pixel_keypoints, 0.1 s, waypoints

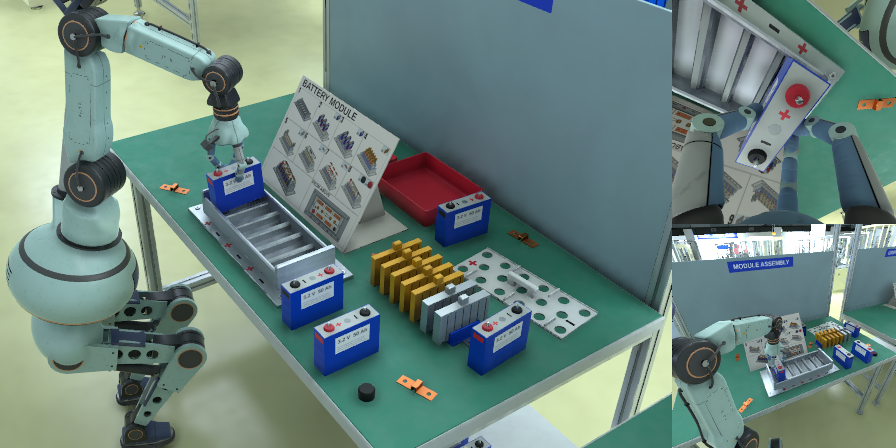R -254 -131 2018, 1 82 57, -55 -47 69, 27, tips 0 -34 147, 6 14 140, -6 13 140. Base. Camera 1153, 0 -83 -56

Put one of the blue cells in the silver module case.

R396362508401431509395423504t500538481i486477485m513478485 B500500500
